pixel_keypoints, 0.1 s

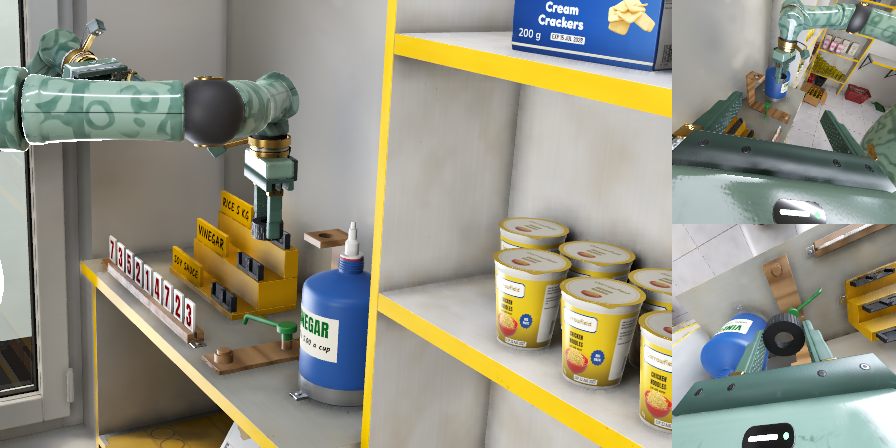R -113 3 1658, -5 96 29, -39 -28 88, 50. L -379 -229 1827, 72 47 -51, -66 23 -72, 110. Base. Camera 1539, 5 -96 -28

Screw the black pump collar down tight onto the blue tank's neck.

R449352482451470483442455480 L252272500262318500319304500 B500500500
